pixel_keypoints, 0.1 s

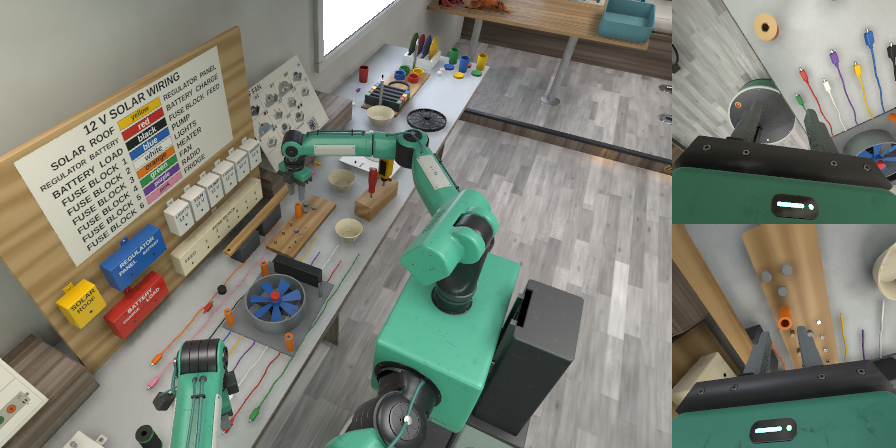R -138 -105 1575, -1 71 70, 80 43 -43, 34. L -241 393 954, -1 72 70, -37 -65 66, 56. Base. Camera 1160, 1 -71 -70

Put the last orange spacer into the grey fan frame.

R458417506 L376735500 B500500500
